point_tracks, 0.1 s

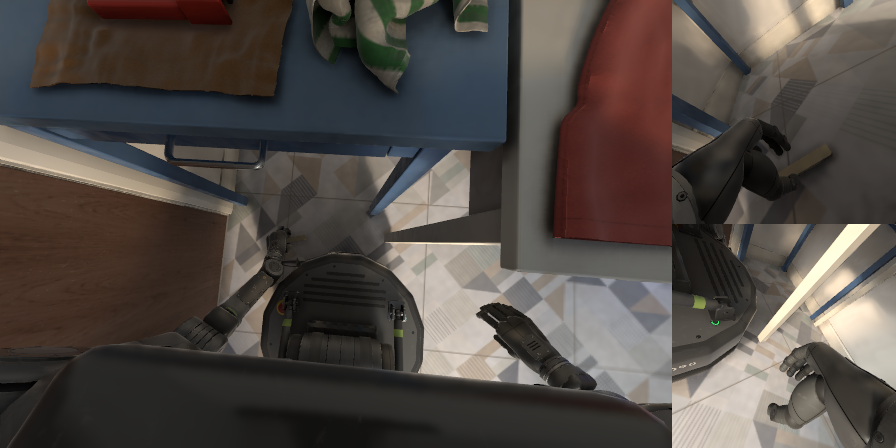R 398 264 578, 9 15 98, -50 -85 17, 50, tips 15 14 124, 21 79 125, 4 79 125, -13 79 122, -27 82 110. L -198 66 929, 10 6 99, 17 98 -7, 36, tips 15 -21 125, 23 -72 126, 6 -73 125, -10 -40 66, -22 -39 60. Base. Head 5 55. Camera 973, -5 -8 -100
0: (523.8, 343.0, 0.460)
1: (497.8, 338.2, 0.572)
2: (480.9, 313.0, 0.584)
3: (0.015, 0.014, 0.124)
4: (0.021, 0.079, 0.125)
5: (0.004, 0.079, 0.125)
6: (-0.013, 0.079, 0.122)
7: (-0.027, 0.082, 0.110)
10: (276.7, 239.4, 0.809)
11: (288.2, 245.6, 0.927)
12: (286.1, 232.3, 0.931)
13: (0.015, -0.021, 0.125)
14: (0.023, -0.072, 0.126)
15: (0.006, -0.073, 0.125)
16: (-0.010, -0.040, 0.066)
17: (-0.022, -0.039, 0.060)
base: (0.000, 0.000, 0.000)
head: (0.087, 0.958)

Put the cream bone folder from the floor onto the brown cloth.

0: (523.9, 343.1, 0.460)
1: (497.8, 338.3, 0.572)
2: (480.9, 313.1, 0.584)
6: (-0.013, 0.080, 0.122)
10: (277.1, 239.4, 0.811)
11: (288.5, 245.6, 0.928)
12: (286.4, 232.3, 0.932)
14: (0.023, -0.071, 0.125)
15: (0.006, -0.072, 0.125)
17: (-0.021, -0.039, 0.060)
